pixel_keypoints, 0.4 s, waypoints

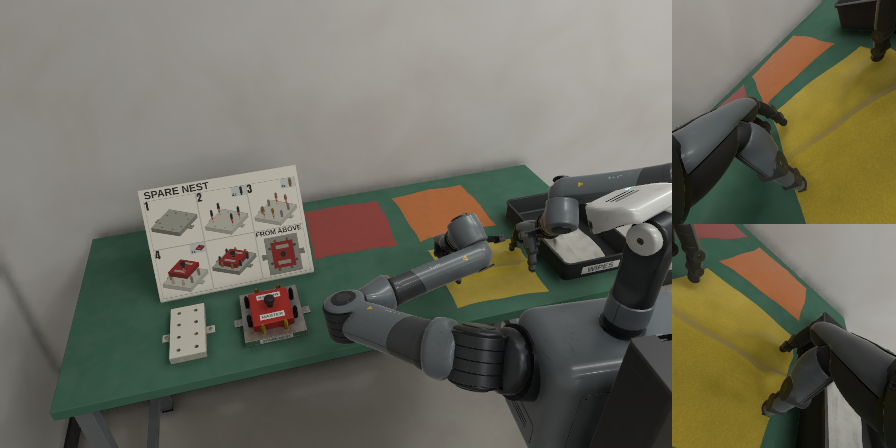R 510 84 1434, 6 82 58, -16 -56 81, 55, tips 16 -4 124, 28 92 127, 6 44 75, -13 40 67. L 310 113 1413, 6 81 58, 17 56 -81, 57, tips 17 4 124, 28 -96 125, 6 -43 75, -13 -41 67. Base. Camera 1778, -6 -82 -58

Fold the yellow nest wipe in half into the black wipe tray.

R691492501692559498678531503t500500500i501505498m500501499r500500500 L617508501620577498609547503t500501500i500500500m500500500r500500500 B500500500
